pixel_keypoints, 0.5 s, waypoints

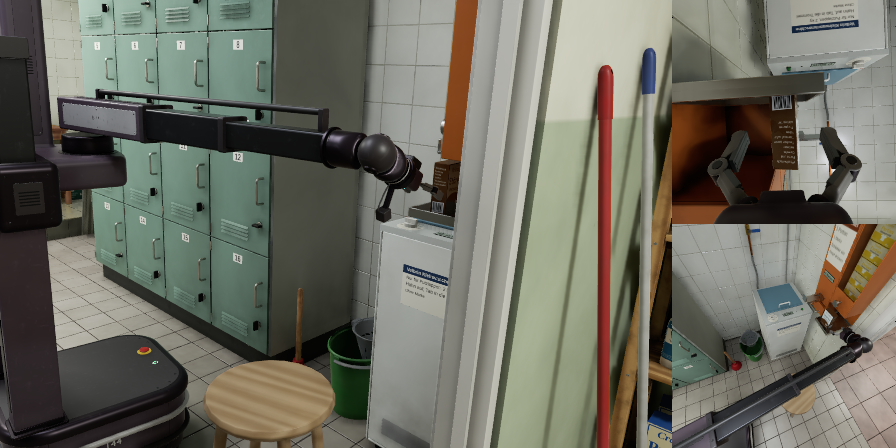R 192 -66 1164, 59 34 73, -71 -22 67, 70. Camera 1238, 5 -97 -26

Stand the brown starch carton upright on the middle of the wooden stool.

R581414554623453552590443549
